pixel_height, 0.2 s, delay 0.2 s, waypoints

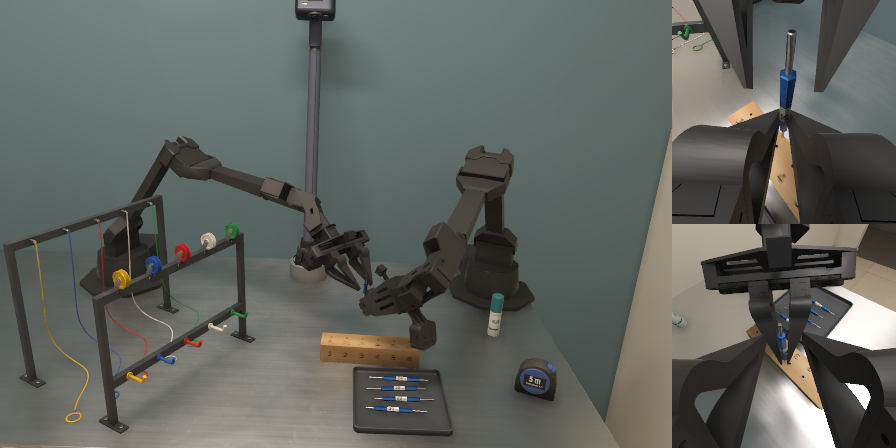R 65 512 1053, 54 62 -57, -73 0 -68, 33. L 74 559 1046, -55 60 58, 73 1 68, 6. Camera 671, 1 34 94, 100 -3 0

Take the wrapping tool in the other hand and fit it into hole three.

R363287152500500500500 L365305112500500500494
